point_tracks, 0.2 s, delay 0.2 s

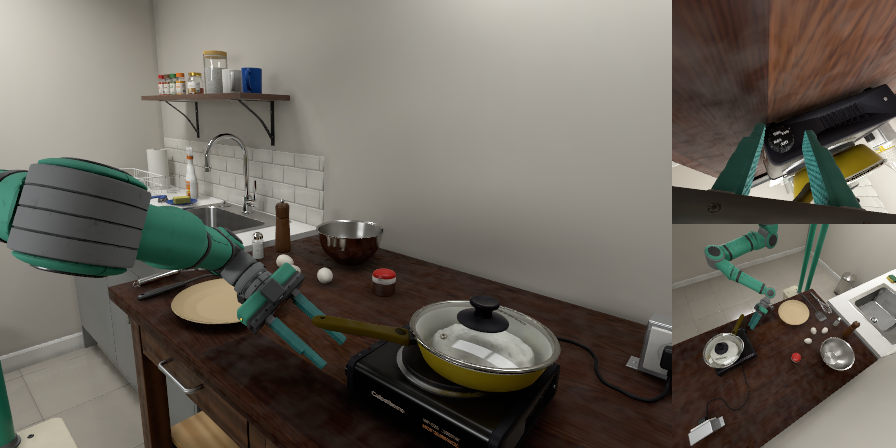R -12 224 751, 76 63 -16, 62 -62 48, 45. Camera 459, 2 -97 -25
0: (278.7, 303.9, 0.770)
1: (316.6, 362.8, 0.735)
2: (339.5, 334.9, 0.766)

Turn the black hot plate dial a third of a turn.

0: (283.5, 307.7, 0.766)
1: (321.8, 367.1, 0.731)
2: (344.7, 338.9, 0.762)
